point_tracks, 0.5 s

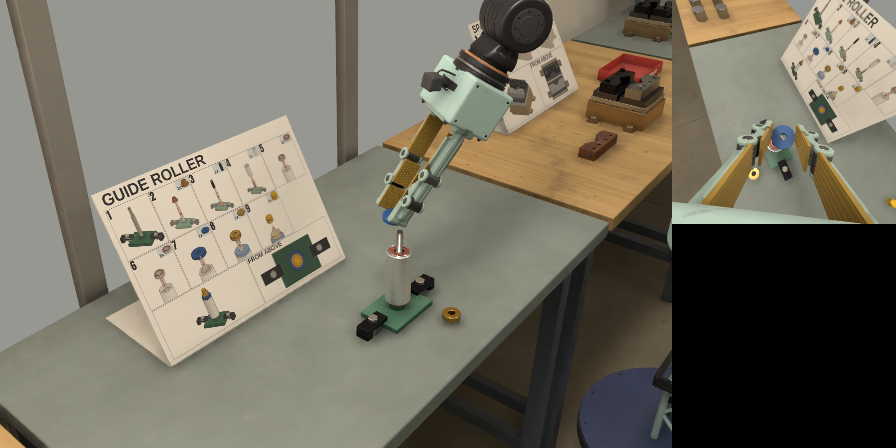R 101 -34 1221, -49 81 32, -29 -50 82, 43. Camera 816, -1 -86 -52
0: (435.8, 140.7, 1.182)
1: (403.5, 211.6, 1.195)
2: (389.9, 193.2, 1.246)

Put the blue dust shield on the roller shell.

0: (439.2, 144.8, 1.177)
1: (406.8, 215.1, 1.191)
2: (394.2, 199.8, 1.235)
